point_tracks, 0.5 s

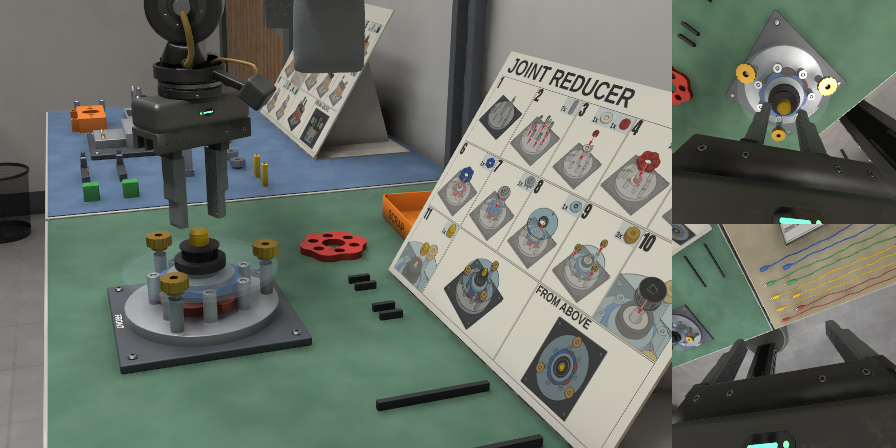R -12 -78 299, -1 94 34, 16 34 -93, 110. L -143 -14 840, 0 94 34, -72 24 -65, 36. Base. Camera 398, 1 -94 -34
0: (300.4, -376.9, 0.258)
1: (285.0, -2.5, 0.359)
2: (330.2, 32.6, 0.238)
10: (190.2, 94.1, 0.799)
11: (173.9, 215.4, 0.822)
12: (218.9, 203.2, 0.858)
base: (0.000, 0.000, 0.000)

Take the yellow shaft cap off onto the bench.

0: (299.2, -376.9, 0.258)
1: (284.3, -2.5, 0.359)
2: (329.0, 32.5, 0.238)
10: (190.5, 115.5, 0.806)
11: (174.3, 235.3, 0.829)
12: (218.9, 222.4, 0.865)
